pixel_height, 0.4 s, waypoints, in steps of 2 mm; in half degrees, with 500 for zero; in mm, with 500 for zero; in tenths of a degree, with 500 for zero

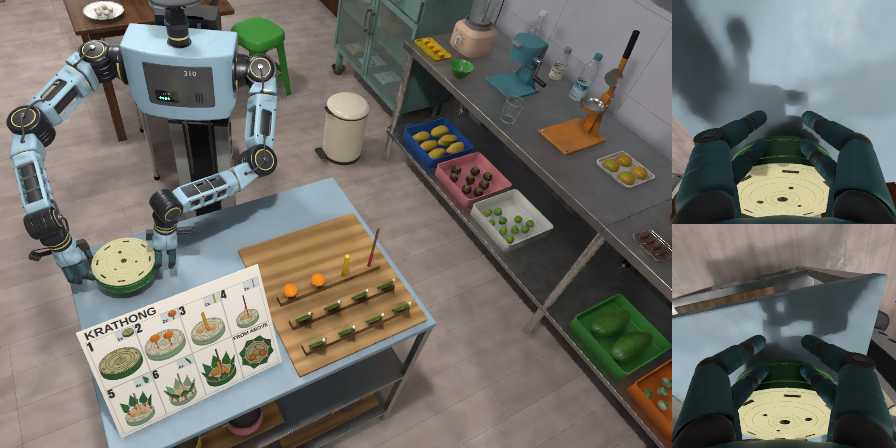R -576 1219 822, 17 98 6, -30 0 95, 36, tips 19 -26 131, 19 26 131, -19 26 131, -19 -26 131. L -374 1220 884, -17 98 -5, 30 0 -95, 36, tips 19 26 131, 19 -26 131, -19 -26 131, -19 26 131. Base. Camera 2076, 8 75 66, 99 -11 0

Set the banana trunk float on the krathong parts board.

R087269429500499499501t500500499i500501500m500500500r500502500 L160257429500500501499t500500500i500499500m500501501r500500500 B500510528
